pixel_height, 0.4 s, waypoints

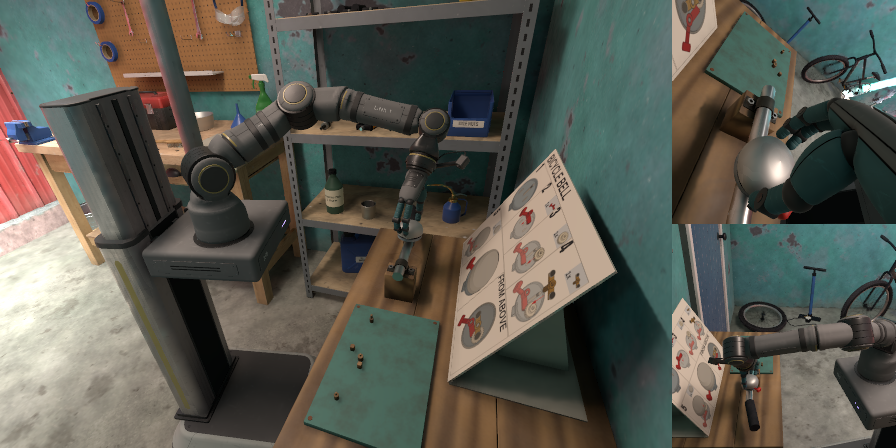R 141 391 655, 1 100 0, -65 1 -76, 55, tips 12 6 105, 20 74 106, 4 73 106. Base. Camera 506, -3 50 86, 100 7 0

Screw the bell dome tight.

R410222116499383500506t501496500i500502500m501503500 B500500500
